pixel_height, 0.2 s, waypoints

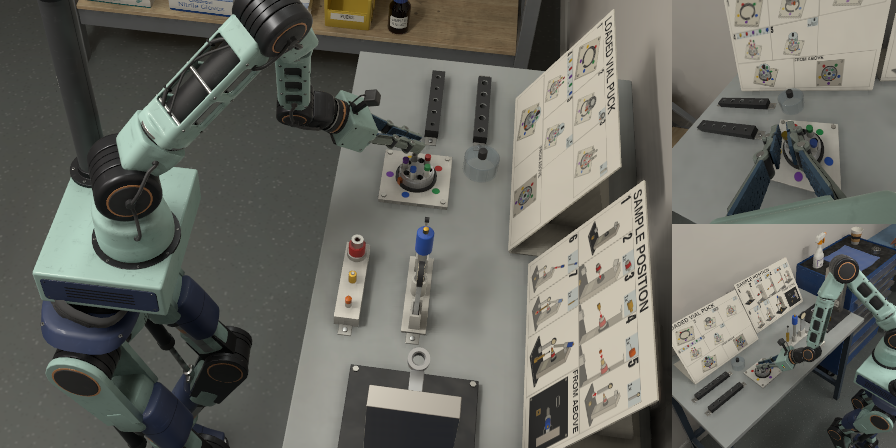R 172 1446 1407, 80 56 21, 26 0 -97, 11. Base. Camera 1536, 1 77 64, 100 -2 0

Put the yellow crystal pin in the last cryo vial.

R411141088500500500489
